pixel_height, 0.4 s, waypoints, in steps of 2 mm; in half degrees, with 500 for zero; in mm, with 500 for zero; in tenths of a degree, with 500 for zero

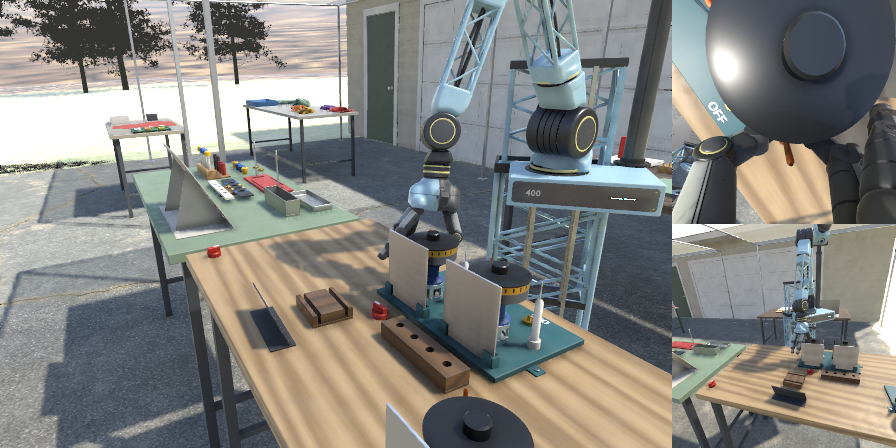R 203 420 965, -8 98 -20, -100 -7 6, 5, tips 0 -17 173, 30 108 170, 0 12 175, -30 94 176. Base. Camera 1362, -1 33 94, 100 3 0

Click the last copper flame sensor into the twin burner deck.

R428257466500500500495t500537478i500501500m500448460r500500500 B500500500
